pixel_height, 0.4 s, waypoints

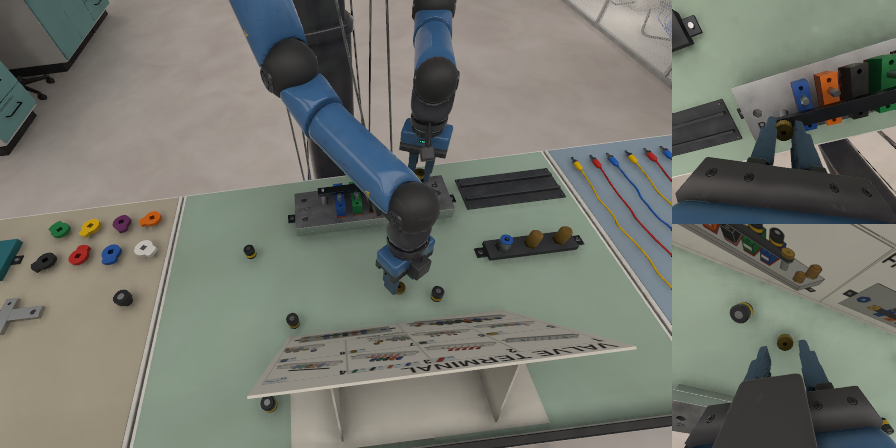R 83 615 315, 0 100 0, -80 0 -60, 42. L 149 562 553, 0 100 0, -93 0 36, 24. Base. Camera 659, -6 80 60, 100 7 0

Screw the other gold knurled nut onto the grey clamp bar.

R398286016500500500500 L419172096500500500489 B500500500
